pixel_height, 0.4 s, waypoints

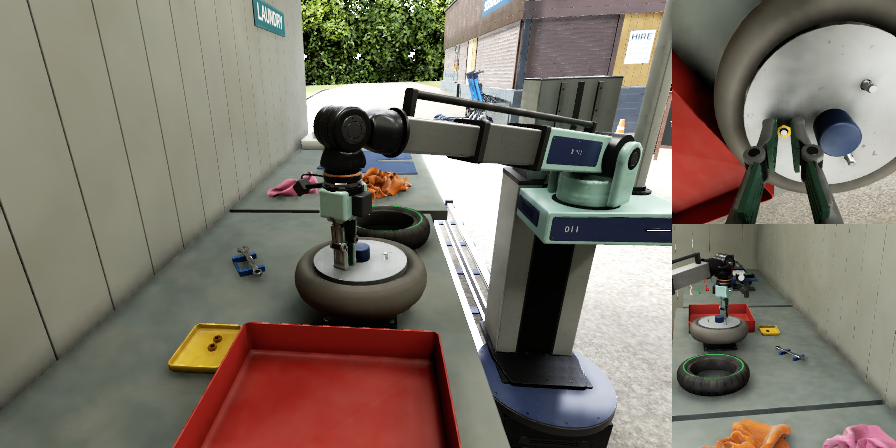R 6 303 616, 0 100 0, 57 0 82, 12. Base. Camera 429, -1 36 93, 100 3 0

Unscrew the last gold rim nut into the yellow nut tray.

R344258126500388500488 B500500500
